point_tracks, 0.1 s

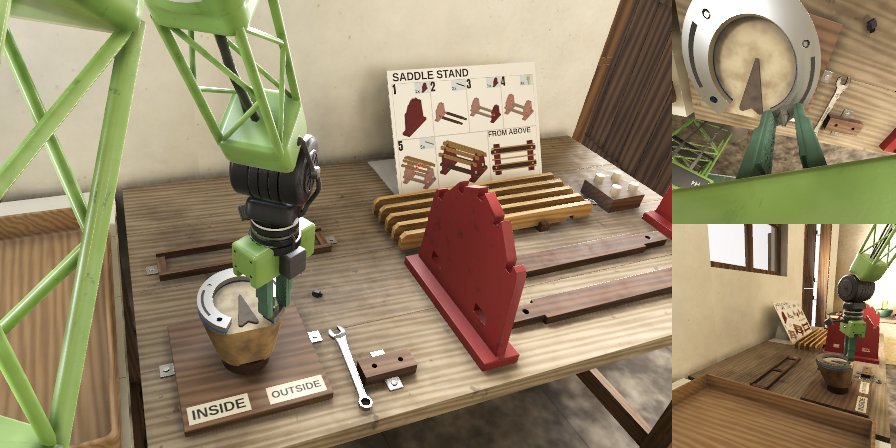R -91 125 798, -7 81 58, 65 -40 64, 24. Base. Camera 692, 7 -82 -57
0: (273.8, 243.5, 0.729)
1: (262.3, 315.9, 0.783)
2: (284.1, 300.9, 0.812)
base: (0.000, 0.000, 0.000)

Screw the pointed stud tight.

0: (273.9, 238.8, 0.724)
1: (262.2, 311.9, 0.779)
2: (284.2, 297.0, 0.807)
